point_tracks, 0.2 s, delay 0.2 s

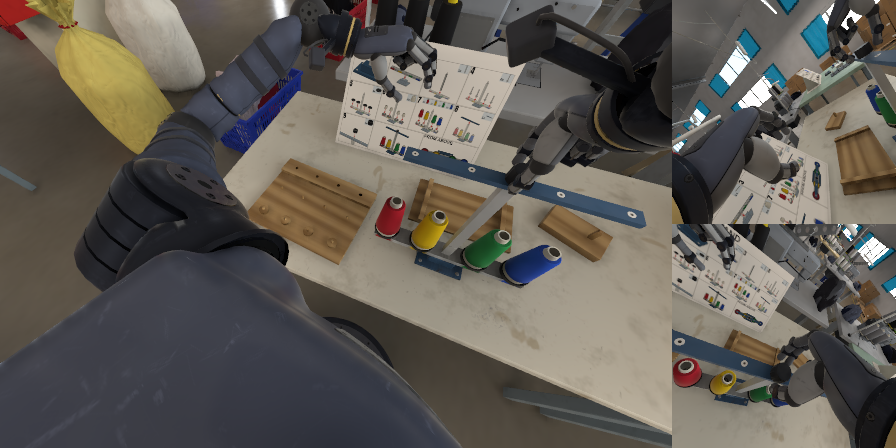R 256 -71 329, 0 48 88, 56 -72 40, 38, tips 15 20 124, 24 74 126, 6 72 125, -10 42 57, -22 41 52. L 151 -273 481, 60 47 65, -78 19 59, 44, tips 15 -17 125, 24 -77 125, 6 -76 125, -10 -40 66, -22 -39 60. Base. Head 44 60. Camera 559, 0 -50 -87
0: (609.2, 84.9, 0.224)
1: (516.3, 185.1, 0.318)
2: (527.1, 158.3, 0.341)
3: (0.015, 0.020, 0.124)
4: (0.024, 0.074, 0.126)
5: (0.006, 0.072, 0.125)
6: (-0.010, 0.042, 0.057)
7: (-0.022, 0.041, 0.052)
10: (381.9, 27.2, 0.404)
11: (395.5, 94.9, 0.500)
12: (426.7, 78.0, 0.462)
13: (0.015, -0.017, 0.125)
14: (0.024, -0.077, 0.125)
15: (0.006, -0.076, 0.125)
16: (-0.010, -0.040, 0.066)
17: (-0.022, -0.039, 0.060)
base: (0.000, 0.000, 0.000)
head: (0.769, 1.048)

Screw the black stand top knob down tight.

0: (611.1, 85.6, 0.224)
1: (536.6, 189.9, 0.314)
2: (510.1, 155.3, 0.344)
3: (0.015, 0.018, 0.124)
4: (0.024, 0.077, 0.125)
5: (0.006, 0.075, 0.125)
6: (-0.010, 0.041, 0.064)
7: (-0.021, 0.040, 0.057)
10: (382.4, 27.1, 0.403)
11: (395.9, 94.9, 0.500)
12: (427.1, 78.0, 0.462)
14: (0.024, -0.077, 0.126)
17: (-0.021, -0.039, 0.060)
head: (0.767, 1.047)
